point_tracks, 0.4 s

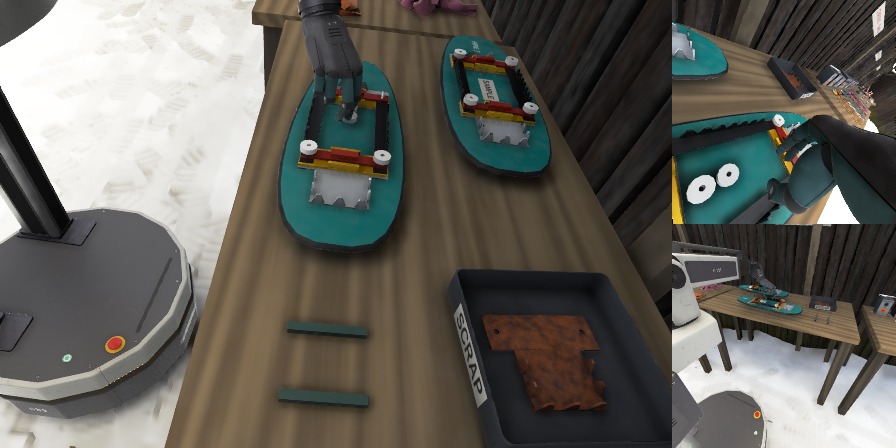R 2 -199 714, -12 67 73, 46 69 -56, 34, tips 15 23 121, 24 71 123, 6 72 123, -9 32 79, -18 32 70. Base. Camera 1338, 10 -67 -73
0: (345.6, 32.6, 0.626)
1: (328.6, 95.9, 0.729)
2: (343.5, 113.0, 0.699)
3: (0.015, 0.023, 0.121)
4: (0.024, 0.071, 0.123)
5: (0.006, 0.072, 0.123)
6: (-0.009, 0.032, 0.079)
7: (-0.018, 0.032, 0.070)
base: (0.000, 0.000, 0.000)

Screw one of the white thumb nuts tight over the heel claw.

0: (357.7, 25.2, 0.652)
1: (333.2, 90.6, 0.745)
2: (361.7, 99.9, 0.734)
6: (-0.009, 0.032, 0.078)
7: (-0.018, 0.033, 0.071)
